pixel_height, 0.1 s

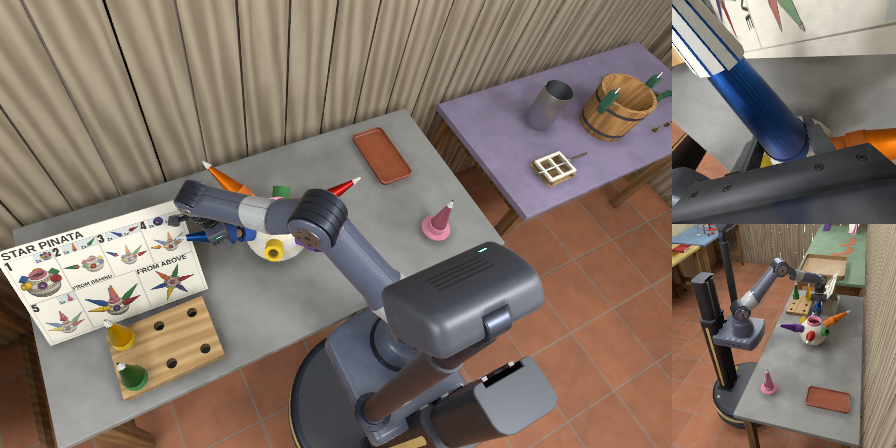R -173 1118 603, 22 97 11, -45 0 89, 55. Base. Camera 1275, 10 86 51, 99 -12 0

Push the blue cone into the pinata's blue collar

R228234151500500500486 B500500500
